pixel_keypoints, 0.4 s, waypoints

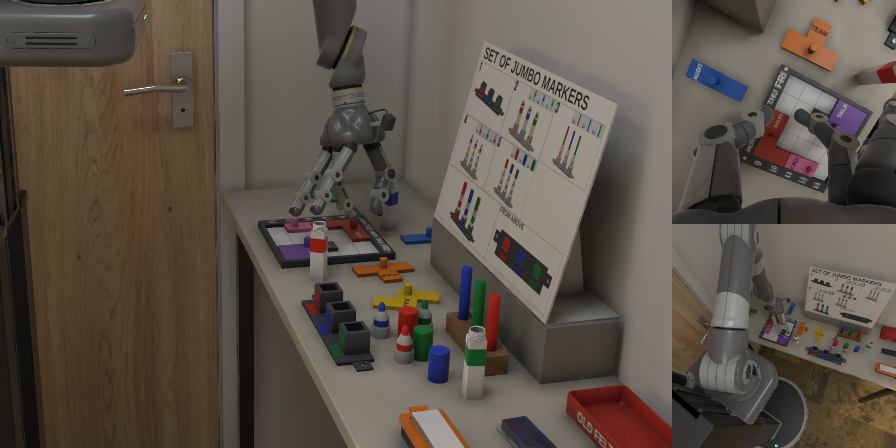R 49 -33 1856, 14 99 7, -78 16 -60, 28, tips 0 -27 176, 30 125 157, 0 24 178, -30 125 157. Base. Camera 691, 3 -94 -35

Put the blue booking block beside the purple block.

R593371514602469517582471524t500500500i500500500m500500500r500501500 B500500500
